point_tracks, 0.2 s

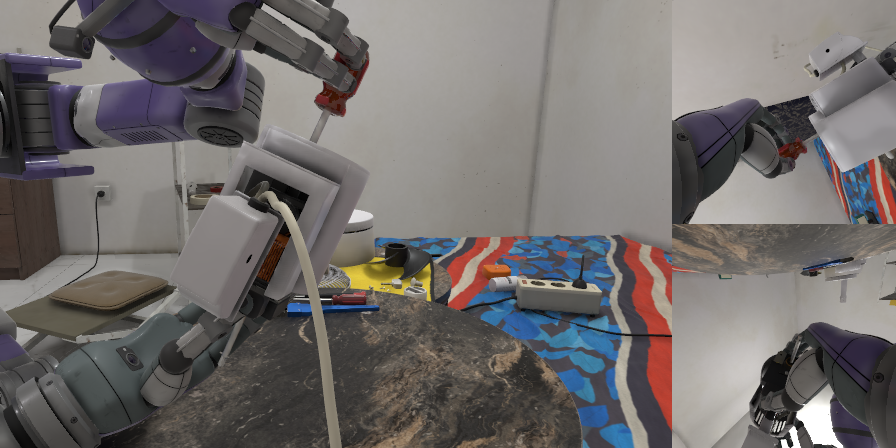R -62 53 364, 73 -67 -13, 22 4 97, 75, tips 23 4 124, 21 95 126, 4 94 125, -13 93 122. L -2 -113 351, 80 37 48, -42 -24 88, 19, tips 14 -30 124, 23 -64 125, 6 -64 125, -10 -43 55. Camera 375, 2 -97 -23
0: (143.4, 393.4, 0.380)
1: (223.9, 300.5, 0.317)
2: (273.7, 287.9, 0.410)
3: (0.023, 0.004, 0.124)
4: (0.021, 0.095, 0.126)
5: (0.004, 0.094, 0.125)
6: (-0.013, 0.093, 0.122)
10: (173.7, -37.0, 0.293)
11: (321.6, 68.1, 0.368)
12: (344.0, 65.7, 0.334)
13: (0.014, -0.030, 0.124)
14: (0.023, -0.064, 0.125)
15: (0.006, -0.064, 0.125)
16: (-0.010, -0.043, 0.055)

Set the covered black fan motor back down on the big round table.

0: (144.3, 391.0, 0.380)
1: (229.4, 296.1, 0.324)
2: (271.2, 286.1, 0.403)
3: (0.019, 0.064, 0.106)
4: (0.019, 0.055, 0.122)
5: (0.005, 0.075, 0.122)
6: (-0.012, 0.084, 0.122)
10: (173.2, -37.6, 0.293)
11: (325.1, 67.1, 0.362)
12: (338.9, 65.6, 0.341)
13: (0.015, -0.045, 0.120)
14: (0.022, -0.054, 0.123)
15: (0.006, -0.058, 0.122)
